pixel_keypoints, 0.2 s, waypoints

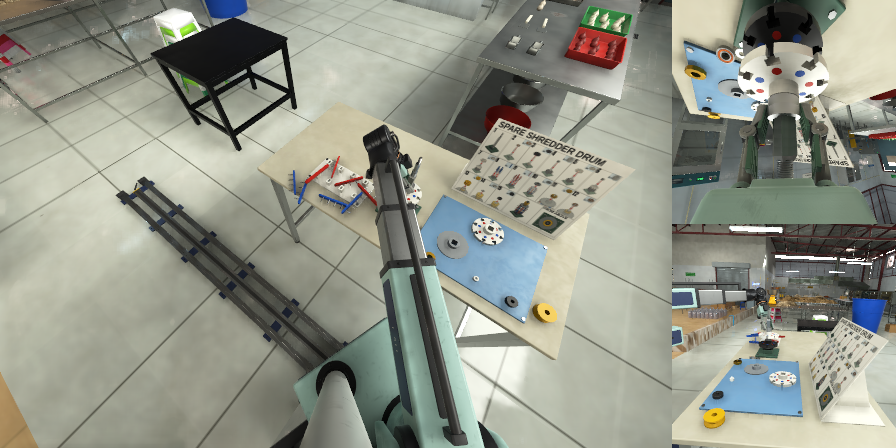R 259 -141 795, 60 42 68, 4 -87 49, 39. Base. Camera 783, 0 -49 -87

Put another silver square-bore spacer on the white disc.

R557409501572451496570428505 B500500500
